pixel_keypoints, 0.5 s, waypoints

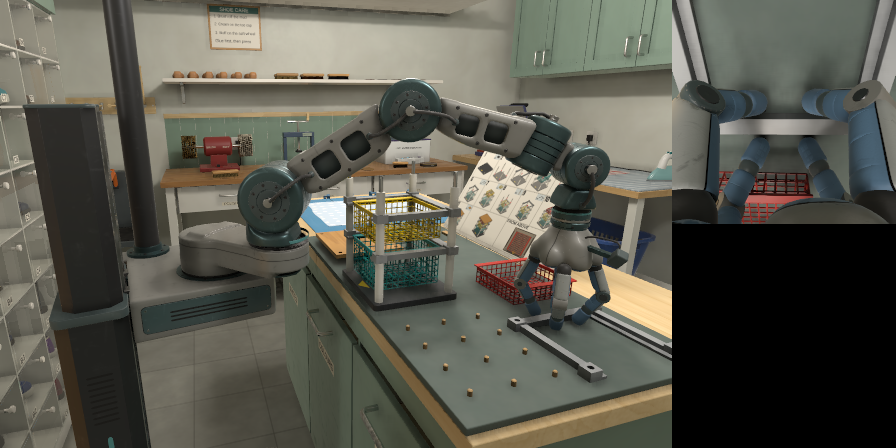R 394 156 786, 1 96 28, -90 -12 43, 49, tips 0 -34 157, 35 0 158, 0 34 157, -34 0 158. Base. Camera 391, -1 -96 -26

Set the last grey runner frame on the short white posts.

R726538505741638501695626504t500499501i499500499m500500500r499500500
